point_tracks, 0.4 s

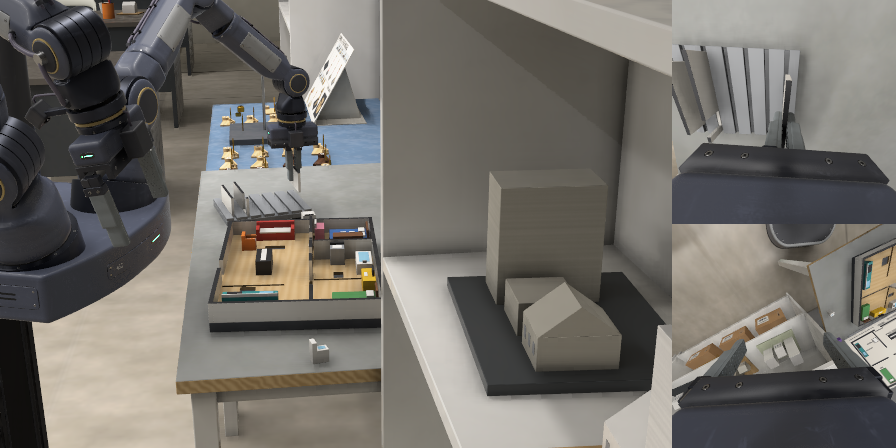R -245 -16 1180, 25 85 46, 23 -51 83, 110. L -99 -116 2225, 2 94 34, 96 -10 25, 5. Base. Camera 709, -2 -94 -33
0: (103.3, 123.6, 1.125)
1: (116.2, 237.7, 1.127)
2: (158.6, 185.2, 1.234)
10: (291.3, 124.0, 2.185)
11: (298.0, 173.4, 2.228)
12: (287.6, 174.3, 2.222)
base: (0.000, 0.000, 0.000)

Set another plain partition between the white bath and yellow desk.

0: (103.2, 123.8, 1.125)
1: (116.1, 237.8, 1.126)
2: (158.5, 185.3, 1.234)
10: (298.2, 123.6, 2.098)
11: (304.0, 175.6, 2.138)
12: (295.2, 175.6, 2.138)
